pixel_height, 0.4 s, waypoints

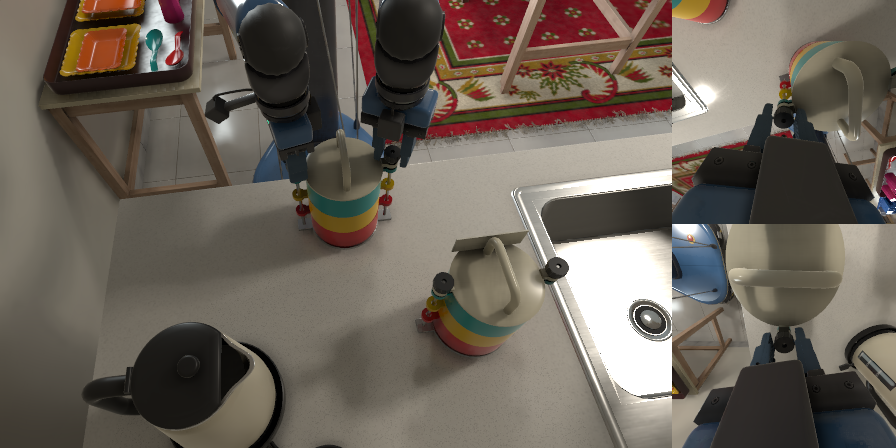R -79 537 430, 0 100 0, 32 0 -95, 32. L 76 536 449, 0 100 0, -93 0 36, 32. Base. Camera 724, -2 86 51, 100 3 0

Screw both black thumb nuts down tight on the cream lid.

R294163187500394500500 L392152188500394500500 B500500500
